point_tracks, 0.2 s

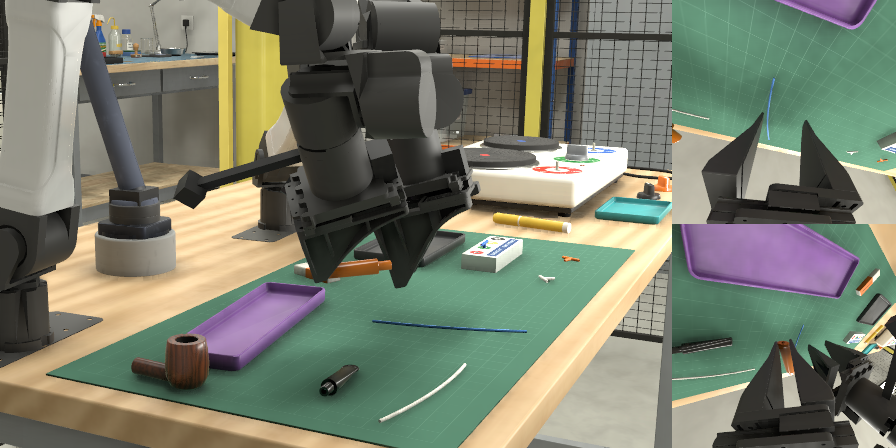R -18 40 966, 22 74 64, -18 -61 77, 15. L 71 48 1080, 27 95 15, 24 -22 95, 51. Camera 322, 1 -98 -21
0: (283.9, 166.8, 0.889)
1: (319.3, 277.4, 0.952)
2: (313.0, 253.5, 0.979)
10: (371.9, 159.4, 1.062)
11: (407.9, 260.3, 1.114)
12: (395.8, 278.0, 1.047)

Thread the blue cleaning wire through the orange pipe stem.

0: (273.7, 163.6, 0.886)
1: (312.6, 268.5, 0.955)
2: (311.5, 243.6, 0.979)
10: (371.6, 160.1, 1.061)
11: (407.7, 261.0, 1.113)
12: (395.6, 278.8, 1.045)
